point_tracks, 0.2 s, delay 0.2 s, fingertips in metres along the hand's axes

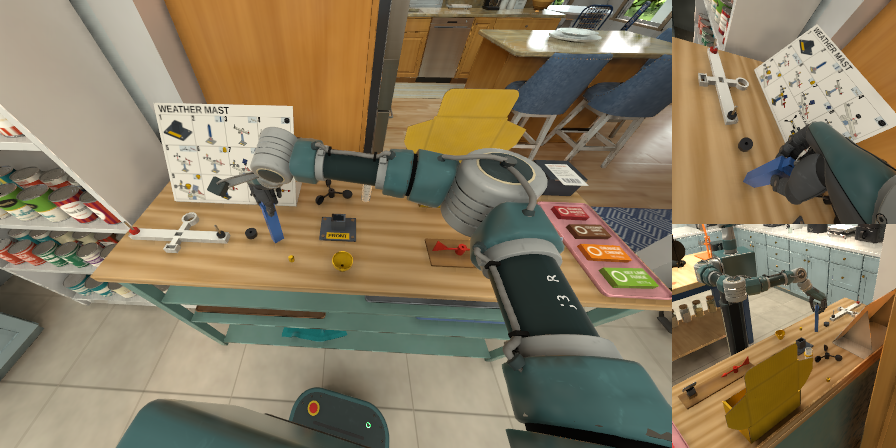R -175 -42 569, -1 65 76, -61 -61 51, 17, tips 15 27 124, 21 59 125, 4 60 125, -12 54 122, -27 56 109. Base. Head 14 50. Camera 540, 0 -65 -76
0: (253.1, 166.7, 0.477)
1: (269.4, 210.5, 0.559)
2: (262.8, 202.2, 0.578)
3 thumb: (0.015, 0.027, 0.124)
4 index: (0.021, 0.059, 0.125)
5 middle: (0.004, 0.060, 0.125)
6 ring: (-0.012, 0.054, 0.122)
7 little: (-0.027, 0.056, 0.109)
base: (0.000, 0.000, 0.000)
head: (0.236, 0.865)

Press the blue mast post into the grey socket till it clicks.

0: (252.1, 162.8, 0.470)
1: (267.1, 205.8, 0.557)
2: (263.5, 201.3, 0.567)
3 thumb: (0.017, 0.048, 0.119)
4 index: (0.020, 0.047, 0.122)
5 middle: (0.004, 0.053, 0.123)
7 little: (-0.027, 0.055, 0.109)
